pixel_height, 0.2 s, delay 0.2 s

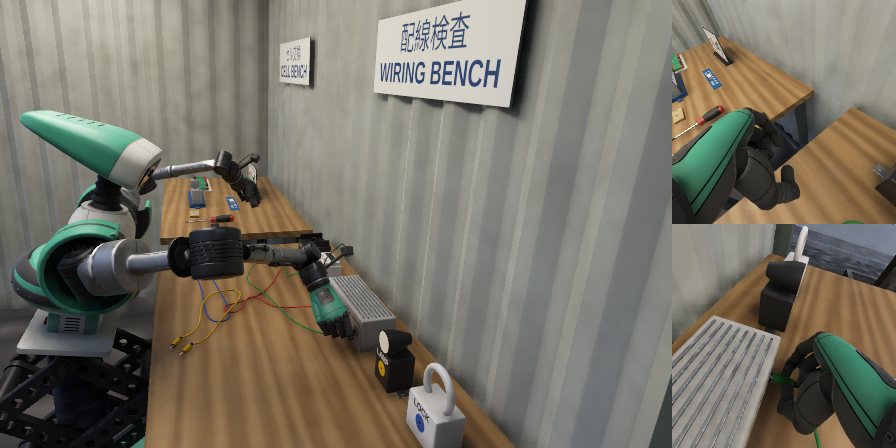R 61 594 987, 39 92 9, 26 -1 -97, 0, tips 12 36 105, 18 55 109, 7 45 63, -10 43 56, -22 42 51. L -256 451 1600, 43 90 -1, -2 0 -100, 15, tips 17 -26 107, 17 -68 108, 6 -44 74, -10 -40 66, -21 -39 59. Base. Camera 625, 2 30 95, 100 -5 0

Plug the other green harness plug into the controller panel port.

R352336030500500500501t509524483i506476480m500500500r500500500l501499500 L258206172500500500501t500500500i500500500m500500500r500501500l500500500 B500500500
